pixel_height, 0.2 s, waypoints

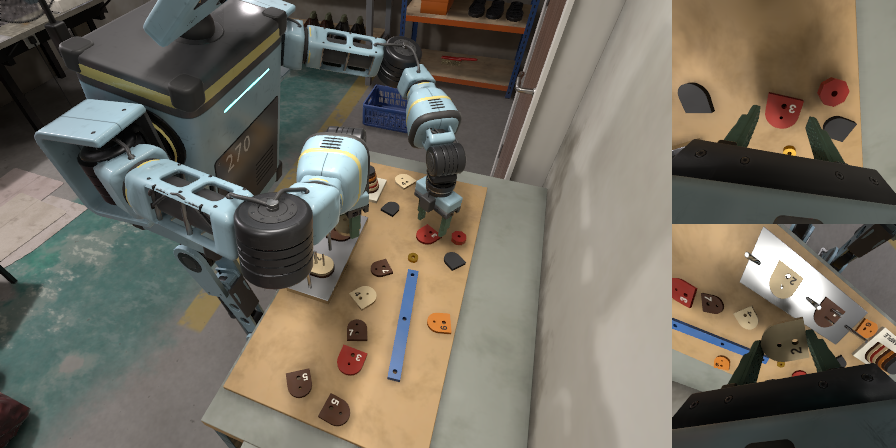R 2 661 621, 0 100 0, -41 1 91, 59. L 222 780 722, -1 100 0, 58 1 -81, 65. Base. Camera 840, -3 73 68, 100 4 0

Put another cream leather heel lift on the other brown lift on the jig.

R343207174500453500491 L431223059500500499500 B500500500
